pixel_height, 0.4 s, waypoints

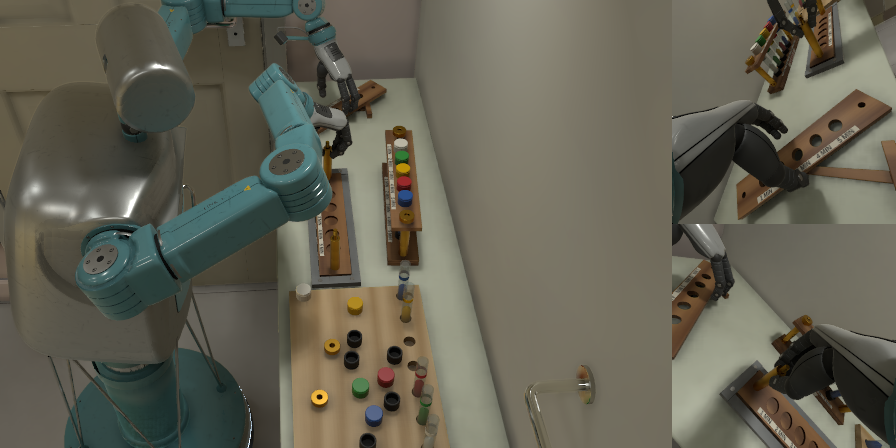R -13 968 1155, 0 100 7, 96 -2 27, 9, tips 16 35 124, 21 61 126, 4 56 123. L 2 1018 1394, -1 100 0, -67 0 74, 68, tips 15 -5 124, 21 -88 126, 5 -88 125. Base. Camera 1066, 0 72 70, 100 0 0

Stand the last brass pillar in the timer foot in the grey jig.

R326152091500500500503t500498500i500502500m500503500 L334099048500500500499t500499500i500500500m500500500 B500500500
